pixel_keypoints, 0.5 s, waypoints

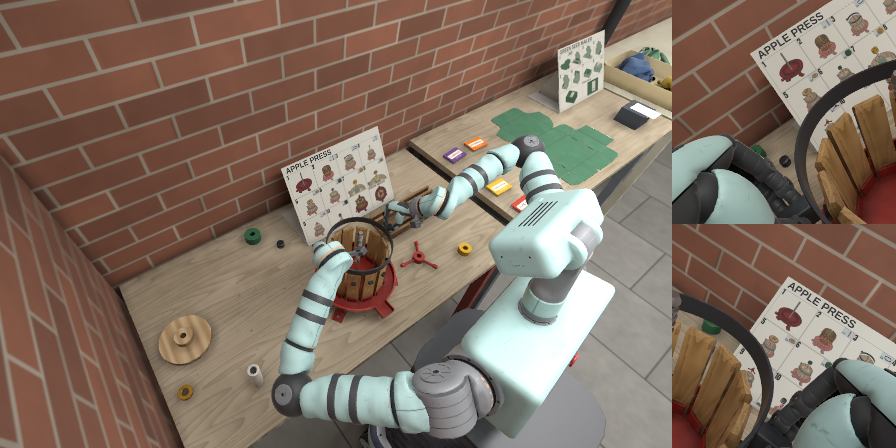R 154 5 1136, -31 69 65, -62 -67 41, 7, tips 13 23 105, 18 43 106, 4 43 104. L -22 104 1042, 19 50 84, 59 63 -50, 7, tips 13 -29 104, 17 -48 105, 3 -49 105. Base. Camera 1092, 3 -65 -76

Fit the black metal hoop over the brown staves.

R565460507551507507547501504t501515496i499493497m500495497 L480525506492559506488552502t501489496i500507498m500505498 B500499500
